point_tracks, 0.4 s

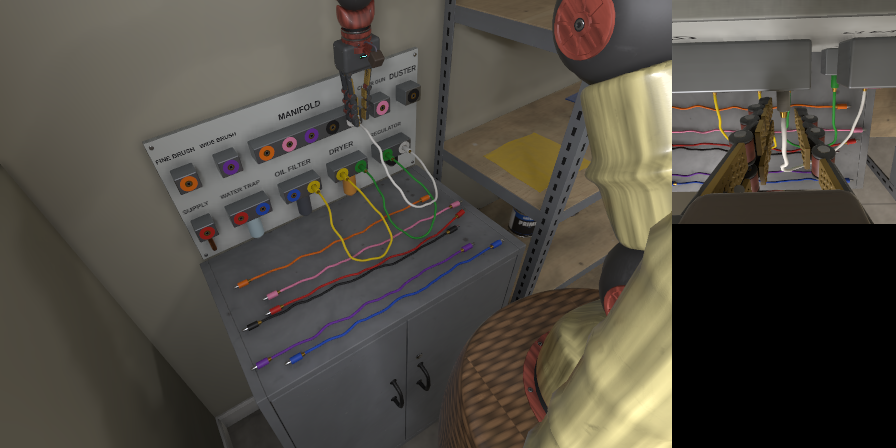R 56 -270 960, 7 68 73, 86 -42 30, 23. Base. Camera 781, -11 -72 -68
0: (356.3, 64.8, 0.872)
1: (350.4, 115.5, 0.953)
2: (365.3, 109.6, 0.966)
base: (0.000, 0.000, 0.000)

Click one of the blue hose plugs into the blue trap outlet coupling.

0: (352.1, 68.1, 0.843)
1: (346.5, 120.8, 0.921)
2: (360.9, 114.1, 0.938)
